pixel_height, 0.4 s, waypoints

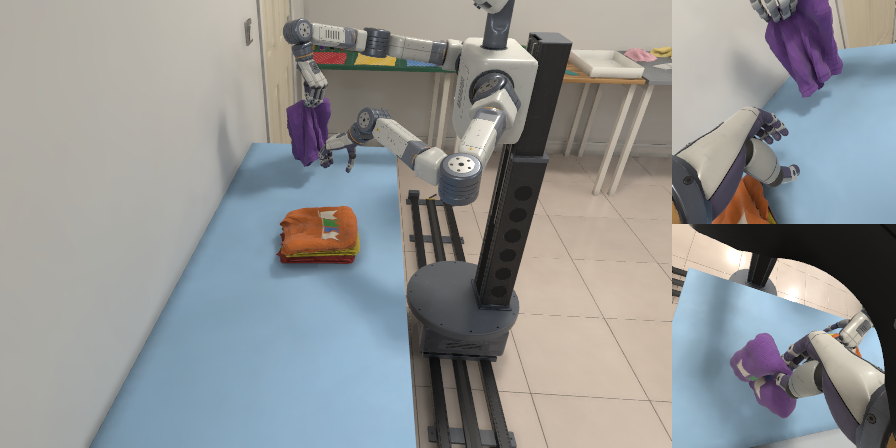R -85 541 1573, -31 94 18, 81 35 -47, 1, tips 17 42 122, 21 58 125, 3 57 125, -12 53 122, -28 54 109. L 13 668 1353, -6 99 13, 85 12 -51, 50, tips 14 -15 124, 21 -79 125, 4 -80 126, -13 -80 122, -27 -81 109. Base. Camera 816, 0 55 84, 100 -1 0

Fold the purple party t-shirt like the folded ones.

R306101271503468507499t500510496i500493498m500497498r500500500l500501500 L339164148500499500499t500500500i500500500m500501500r500500500l500500500 B500500500
